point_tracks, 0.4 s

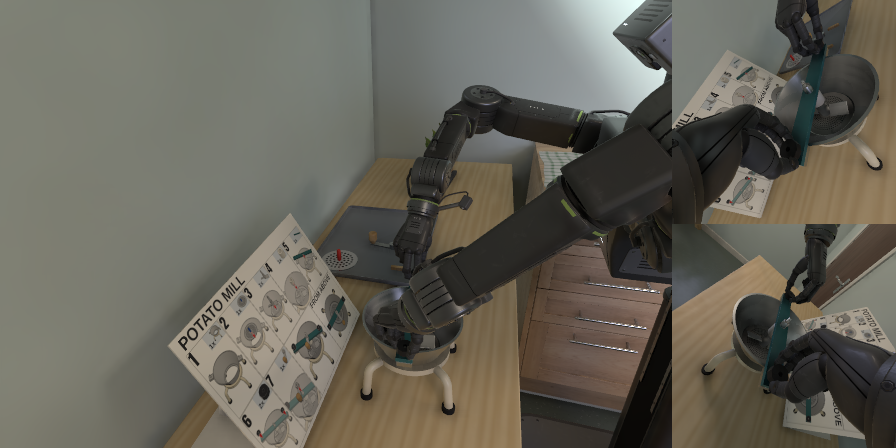R 168 98 862, 7 88 47, -52 44 -74, 19, tips 12 23 104, 21 54 106, 4 54 105, -8 34 48, -18 34 43. L 111 200 684, 7 88 47, 49 38 -78, 18, tips 12 -23 104, 20 -55 105, 6 -53 105, -8 -35 47, -18 -34 43. Base. Camera 1498, -7 -88 -47
0: (417.8, 219.3, 0.805)
1: (419.9, 265.9, 0.876)
2: (412.9, 275.7, 0.848)
3: (0.012, 0.023, 0.104)
4: (0.021, 0.054, 0.106)
5: (0.004, 0.054, 0.105)
6: (-0.008, 0.034, 0.048)
7: (-0.018, 0.034, 0.043)
10: (403.2, 285.9, 0.628)
11: (410.4, 352.8, 0.669)
12: (395.9, 338.5, 0.699)
13: (0.012, -0.023, 0.104)
14: (0.020, -0.055, 0.105)
15: (0.006, -0.053, 0.105)
16: (-0.008, -0.035, 0.047)
17: (-0.018, -0.034, 0.043)
base: (0.000, 0.000, 0.000)

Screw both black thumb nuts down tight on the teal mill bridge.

0: (417.3, 219.2, 0.805)
1: (420.1, 268.2, 0.869)
2: (412.2, 272.9, 0.856)
3: (0.015, 0.048, 0.095)
4: (0.018, 0.038, 0.100)
5: (0.004, 0.042, 0.099)
6: (-0.009, 0.035, 0.047)
7: (-0.018, 0.035, 0.043)
10: (403.5, 285.8, 0.628)
11: (406.0, 350.3, 0.674)
12: (400.6, 340.5, 0.694)
13: (0.016, -0.049, 0.094)
14: (0.018, -0.040, 0.100)
15: (0.005, -0.041, 0.100)
16: (-0.009, -0.036, 0.047)
17: (-0.018, -0.035, 0.043)
